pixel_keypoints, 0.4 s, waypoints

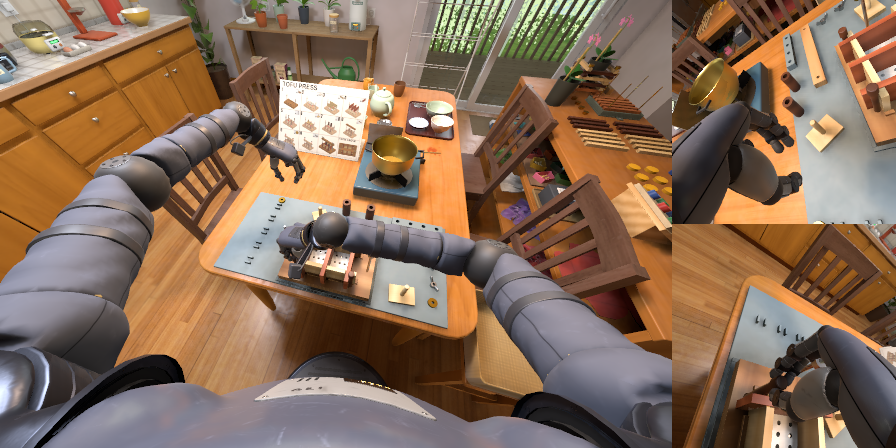R -116 92 627, -4 58 81, -86 -43 26, 8, tips 15 34 124, 24 57 126, 6 57 125, -10 43 56, -22 42 51. L -154 -150 732, -1 60 80, -100 0 -1, 30, tips 15 -24 124, 24 -69 126, 7 -69 125, -10 -40 66, -22 -39 59. Base. Camera 701, 0 -59 -81

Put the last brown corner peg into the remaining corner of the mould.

R453516514461553514456548510t503526490i496483492m499490495r500500500l500500500 L445382500t500500500i500500500m500500500r500500500l500500500
